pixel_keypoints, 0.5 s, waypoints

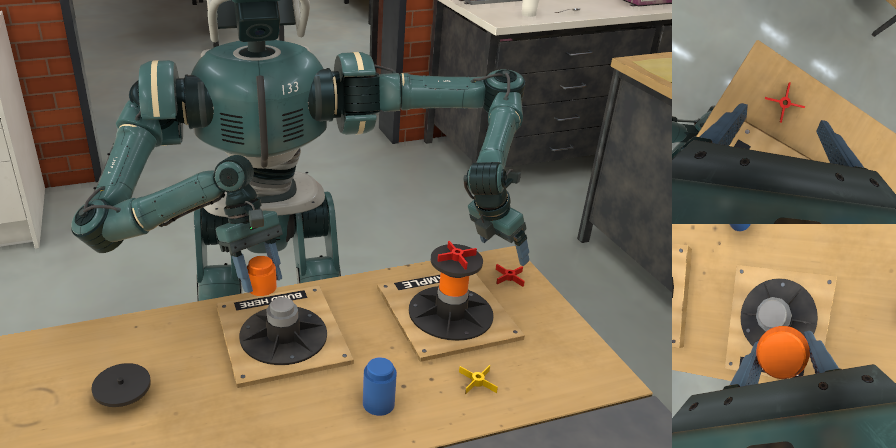R -140 105 1347, 22 95 22, -79 31 -52, 55. L 355 49 1499, 32 65 68, 60 42 -68, 98. Base. Camera 921, 0 -85 -53

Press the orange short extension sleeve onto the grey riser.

R417497492448577491417597493 L656477500 B500500500
